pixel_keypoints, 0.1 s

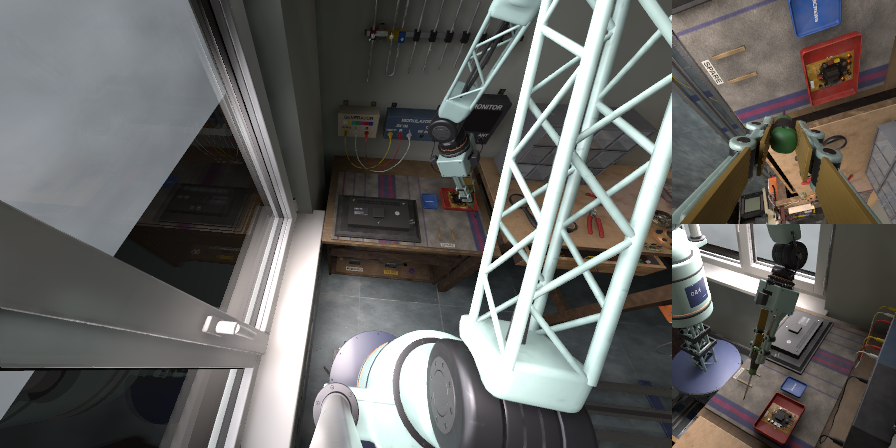R 514 -122 873, 56 52 65, 45 -85 28, 31. Camera 882, 0 -54 -84

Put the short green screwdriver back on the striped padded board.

R620432538628463534628456528
